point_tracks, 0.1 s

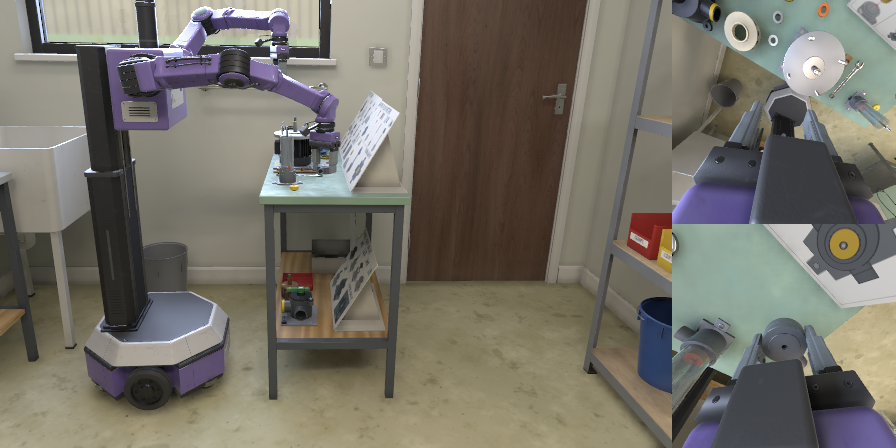R -38 -188 1815, -1 95 31, 81 19 -55, 57. L -221 -573 2130, -2 95 32, 39 30 -87, 60. Base. Camera 1248, 2 -95 -32
0: (323.8, 131.0, 1.778)
1: (314.6, 165.4, 1.837)
2: (333.1, 168.5, 1.794)
10: (278.4, 45.1, 2.092)
11: (281.9, 77.9, 2.095)
12: (275.9, 76.6, 2.165)
base: (0.000, 0.000, 0.000)

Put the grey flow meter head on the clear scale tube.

0: (319.9, 110.6, 1.764)
1: (311.3, 146.1, 1.818)
2: (328.0, 148.4, 1.784)
10: (278.3, 45.1, 2.092)
11: (281.8, 77.9, 2.095)
12: (275.8, 76.6, 2.165)
